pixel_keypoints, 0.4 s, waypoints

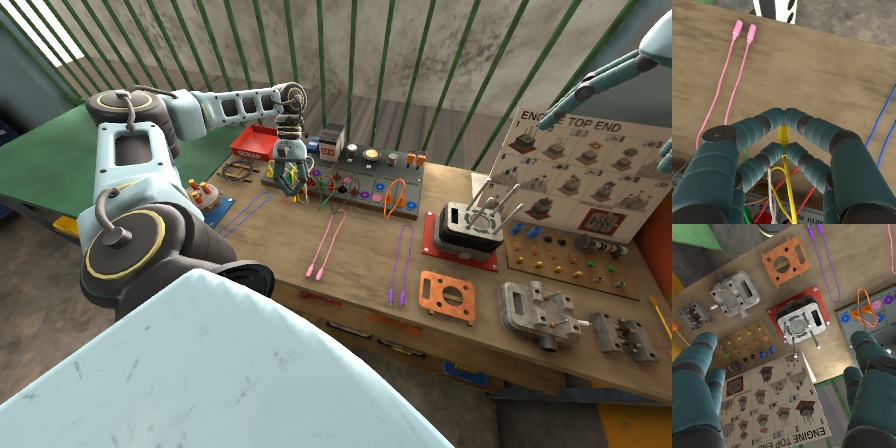R 354 -118 299, 0 59 81, -74 -55 40, 112, tips 19 -66 131, 19 66 131, -19 66 131, -19 -66 131. L -121 -93 632, -3 91 40, -100 -5 4, 0, tips 19 6 130, 19 -6 130, -19 -8 131, -19 9 131. Base. Head 43 54. Camera 1398, 0 -59 -81

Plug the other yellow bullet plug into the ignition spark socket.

R880179501 L447350511451407580457409578t500496498i500506497m500509496r500492497 B500500500
